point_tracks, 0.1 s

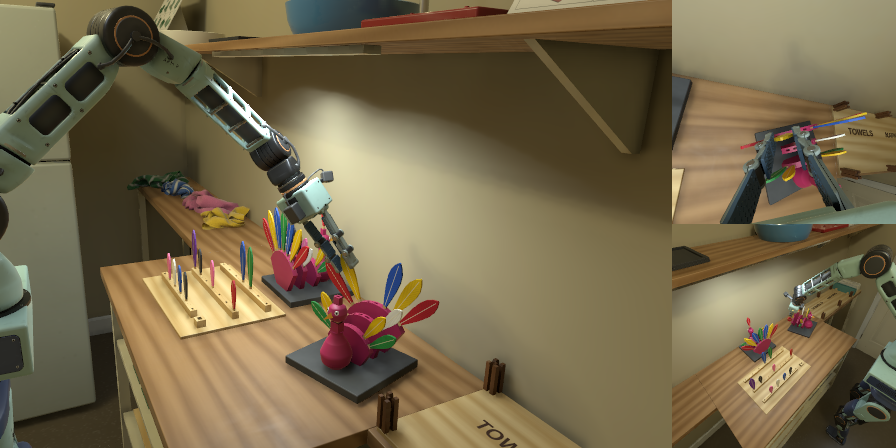R 15 78 1157, 54 82 18, 65 -27 -71, 30. Base. Camera 1436, 3 -96 -27
0: (311.7, 213.2, 1.136)
1: (334.5, 261.6, 1.175)
2: (349.8, 256.4, 1.139)
base: (0.000, 0.000, 0.000)

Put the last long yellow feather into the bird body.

0: (311.7, 213.6, 1.137)
1: (333.0, 262.6, 1.179)
2: (351.4, 256.3, 1.136)
